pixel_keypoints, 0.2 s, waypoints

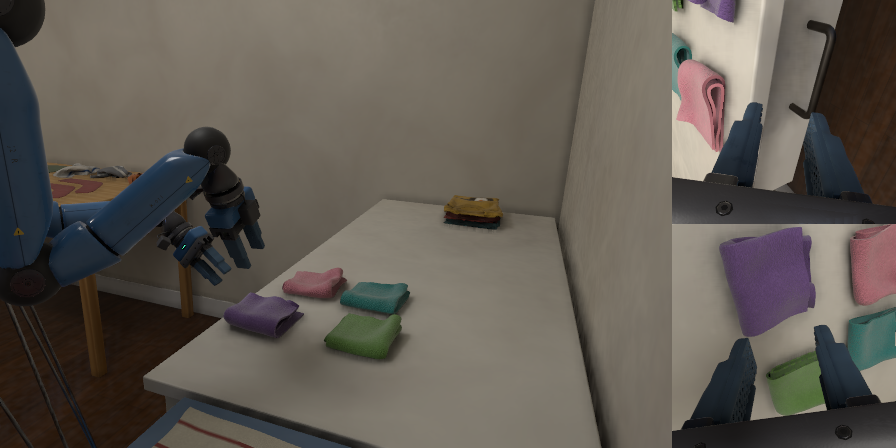R -166 55 916, 21 80 57, 34 -60 72, 47. L -287 124 1179, 71 69 -9, -60 67 43, 35. Base. Camera 1287, 2 -96 -28

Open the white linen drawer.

R393484509406576508422542508 L352537506379597506390577507 B500500500
